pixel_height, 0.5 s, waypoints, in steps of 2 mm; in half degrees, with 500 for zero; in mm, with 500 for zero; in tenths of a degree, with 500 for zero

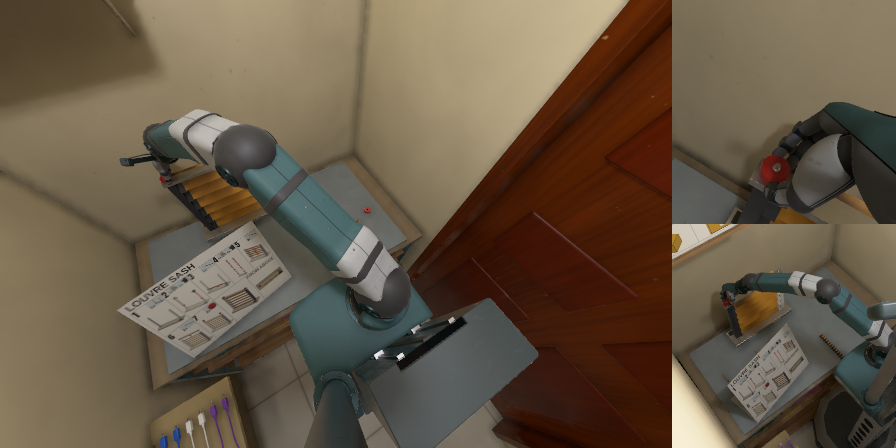R -556 551 506, -31 93 -18, -53 -1 85, 22, tips 12 29 124, 22 67 125, 4 65 124. Base. Camera 1695, 0 86 51, 100 0 0

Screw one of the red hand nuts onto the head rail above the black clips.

R163177572543429464520t503489500i500509500m500510501 B500500500
